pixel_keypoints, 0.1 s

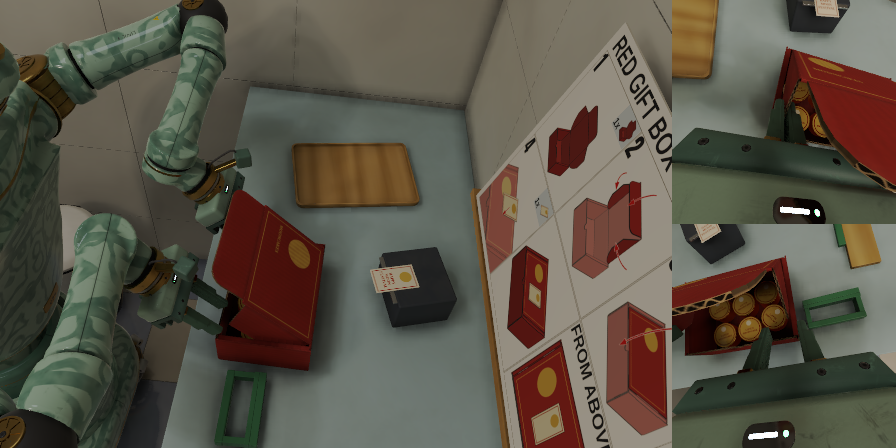R -189 143 894, 58 54 61, -7 78 -63, 36. L -138 9 1019, 59 55 59, -7 76 -64, 3. Base. Camera 919, 9 -63 -77

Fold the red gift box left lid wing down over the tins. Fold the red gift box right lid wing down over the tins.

R301594473367625476359674475 L375448500421515499424498502 B500500500
